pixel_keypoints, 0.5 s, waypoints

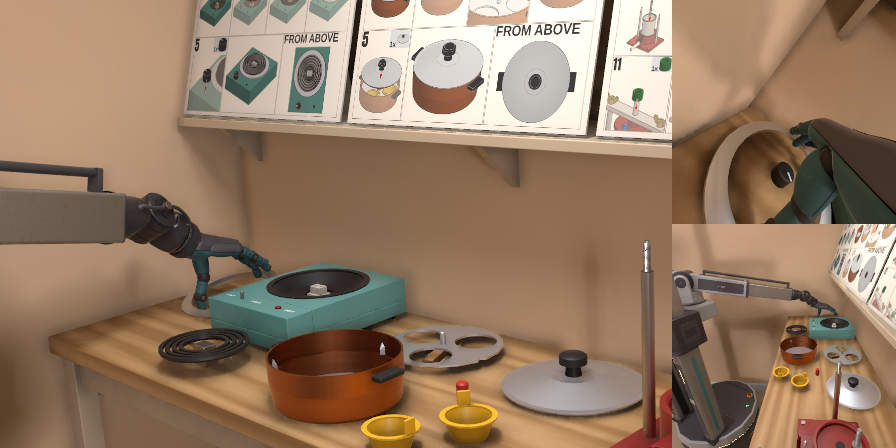R -193 116 1833, 26 88 39, 66 -46 60, 93, tips 14 -16 118, 23 121 110, 4 111 121, -14 123 111, -29 112 91. Base. Camera 520, -8 -97 -22

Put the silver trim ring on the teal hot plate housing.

R370486497369598498413551498t501495498i500500499m500515495l500500500 B500500500
